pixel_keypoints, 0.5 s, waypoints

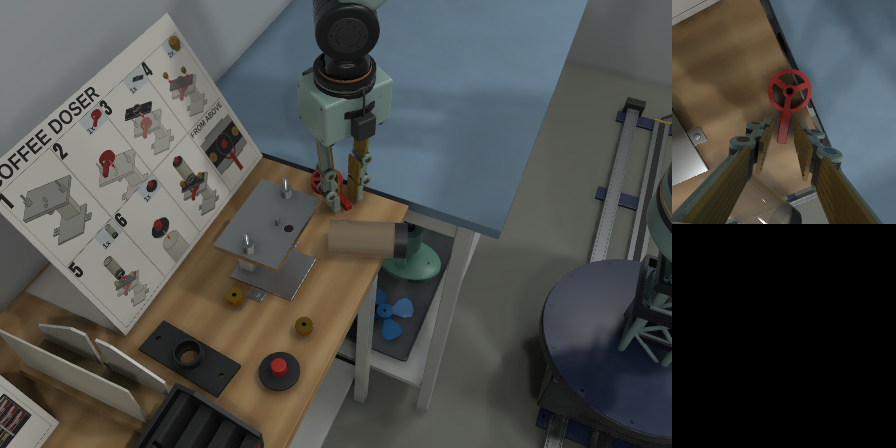R 13 -55 1089, 0 64 77, 84 -42 34, 33. Camera 1629, 0 -64 -77

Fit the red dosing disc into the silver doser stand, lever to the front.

R507376502502456507511449496
